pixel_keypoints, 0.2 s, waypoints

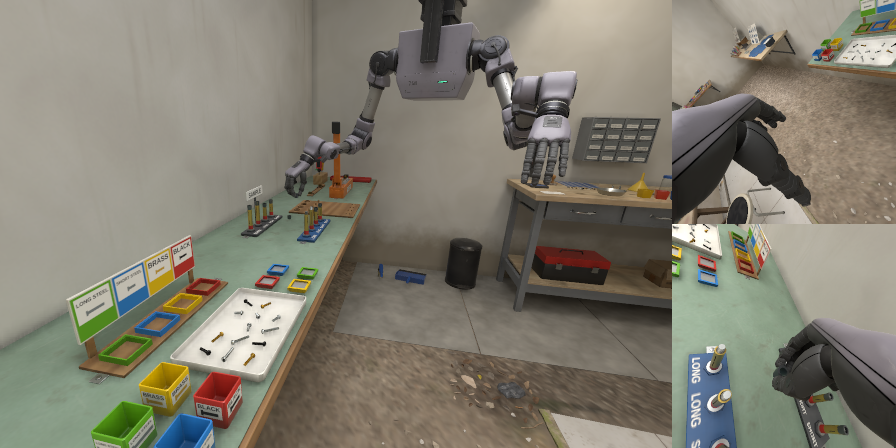R -168 -130 1357, -3 95 31, -81 17 -57, 12, tips 15 33 124, 22 60 125, 5 60 125, -12 42 56, -28 40 52. L 456 -113 742, -2 95 31, 53 -25 81, 96, tips 15 12 123, 26 -105 124, 5 -106 125, -16 -106 122, -40 -102 103. Base. Camera 464, 2 -95 -31

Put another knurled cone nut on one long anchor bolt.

R463409498464451497462452498t501513496i499493498m500494497r500500500l500500500 L704346500694422500692431499t500500500 B500500500
